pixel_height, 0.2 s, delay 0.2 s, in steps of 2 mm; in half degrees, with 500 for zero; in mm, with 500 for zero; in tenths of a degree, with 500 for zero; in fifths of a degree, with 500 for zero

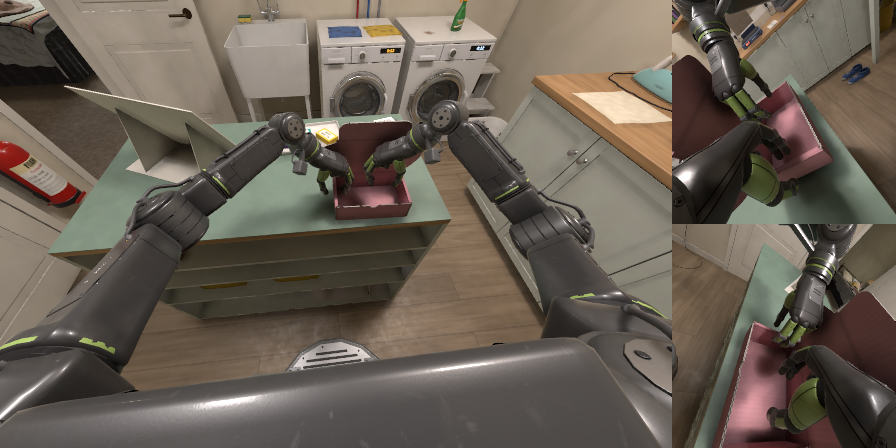R 135 458 468, 1 100 -1, -96 1 28, 49, tips 15 15 125, 24 79 125, 6 79 125, -10 40 66, -22 39 59. L -4 483 458, 0 100 0, -99 0 -16, 35, tips 15 -21 124, 23 -71 125, 6 -72 126, -10 -41 62, -22 -39 58. Base. Head -6 55. Camera 1403, 0 82 57, 100 0 0

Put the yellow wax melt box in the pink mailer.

R382180472500499500501t500501500i500499500m500500500r500500500l500500500 L334182474500500500499t500500500i500499500m500500500r500500503l501500501 B500500500
